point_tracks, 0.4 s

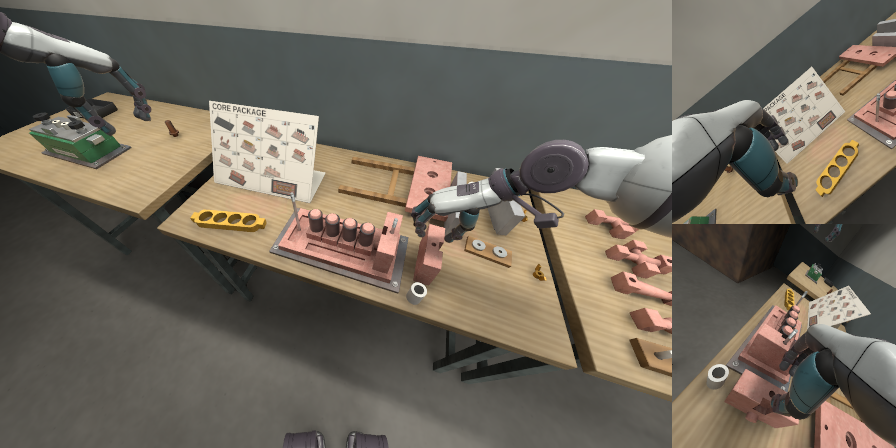R 255 23 570, 0 63 78, -93 -28 22, 46, tips 22 25 153, 30 91 154, 6 91 155. L -465 -231 492, 0 63 78, -49 68 -55, 53, tips 21 -21 153, 30 -95 155, 6 -95 155. Base. Head 0 51. Camera 616, 0 -63 -78
0: (454.8, 198.3, 0.476)
1: (448.6, 235.6, 0.562)
2: (422.0, 228.2, 0.577)
3: (0.022, 0.025, 0.153)
4: (0.030, 0.091, 0.154)
5: (0.006, 0.091, 0.155)
10: (73.1, 50.4, 0.398)
11: (105.5, 124.9, 0.472)
12: (139.1, 110.8, 0.512)
13: (0.021, -0.021, 0.153)
14: (0.030, -0.095, 0.155)
15: (0.006, -0.095, 0.155)
base: (0.000, 0.000, 0.000)
head: (0.000, 0.891)

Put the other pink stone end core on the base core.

0: (454.7, 198.3, 0.476)
1: (448.5, 235.6, 0.562)
2: (421.8, 228.2, 0.577)
5: (0.006, 0.090, 0.155)
10: (72.7, 50.6, 0.398)
11: (105.2, 125.0, 0.472)
12: (138.8, 110.9, 0.512)
base: (0.000, -0.007, 0.015)
